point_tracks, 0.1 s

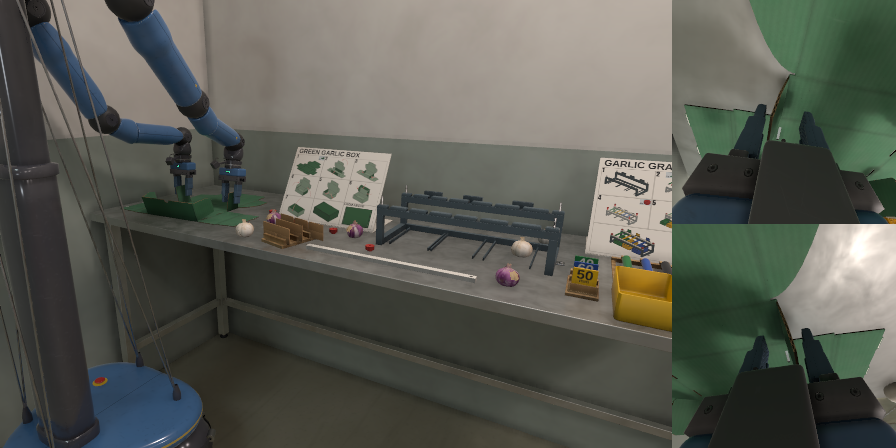R -408 -94 1745, -8 99 12, 90 12 -41, 45. L -625 -131 1840, -5 98 21, 90 13 -41, 45. Base. Camera 435, 1 -96 -27
0: (231.7, 167.8, 1.731)
1: (223.3, 197.9, 1.758)
2: (236.9, 199.6, 1.731)
10: (181.9, 161.6, 1.815)
11: (188.7, 191.8, 1.826)
12: (176.5, 190.2, 1.853)
base: (0.000, 0.000, 0.000)

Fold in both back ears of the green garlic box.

0: (231.4, 167.7, 1.729)
1: (227.1, 198.4, 1.748)
2: (232.4, 199.0, 1.738)
10: (181.6, 161.4, 1.814)
11: (188.5, 191.7, 1.826)
12: (176.3, 190.1, 1.852)
